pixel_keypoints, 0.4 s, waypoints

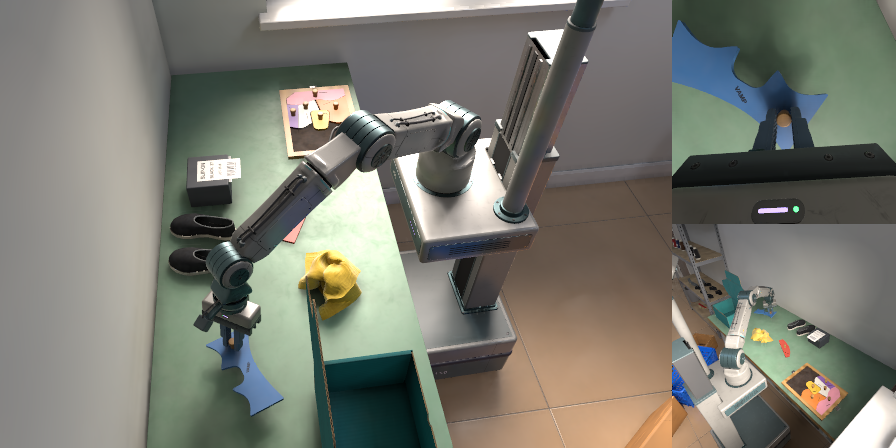R -218 250 1192, -9 77 63, -92 -31 25, 17. Base. Camera 1936, 1 -64 -77

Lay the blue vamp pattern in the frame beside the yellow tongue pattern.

R426518580425579578419571577 B500500500
